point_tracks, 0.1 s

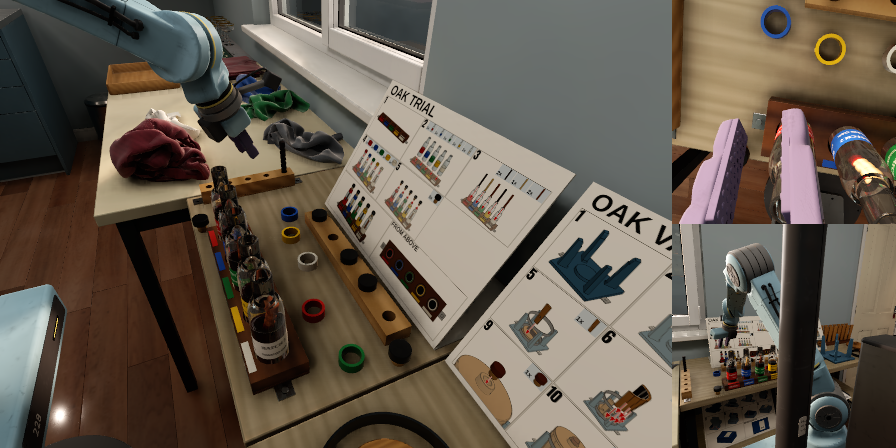R -151 -130 651, 29 56 78, 71 42 -57, 23. Base. Camera 477, 1 -80 -60
0: (211.7, 91.7, 0.558)
1: (242.1, 145.1, 0.663)
2: (256.2, 152.7, 0.639)
base: (0.000, 0.000, 0.000)

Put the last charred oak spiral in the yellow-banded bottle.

0: (226.8, 85.3, 0.603)
1: (252.3, 135.8, 0.709)
2: (266.6, 142.2, 0.686)
